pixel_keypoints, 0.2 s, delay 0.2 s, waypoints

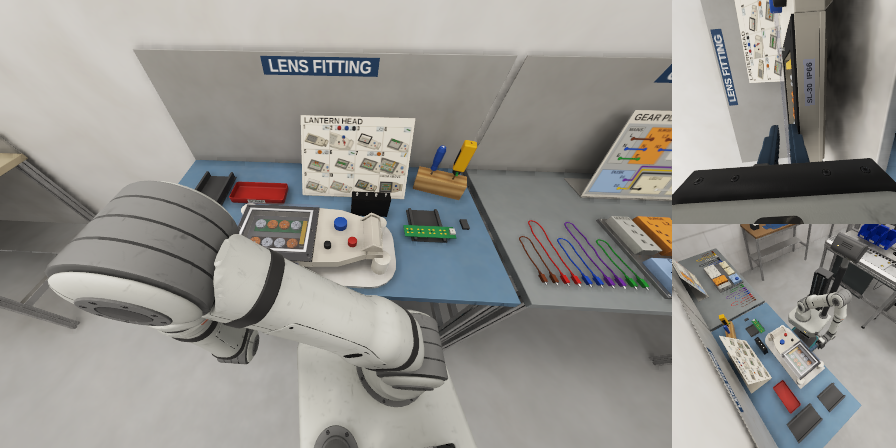R -194 88 623, 5 -74 67, -1 67 74, 12. Base. Head -8 51. Camera 641, 0 -63 -78

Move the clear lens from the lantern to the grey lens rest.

R417607503429543508431549494 B501500500
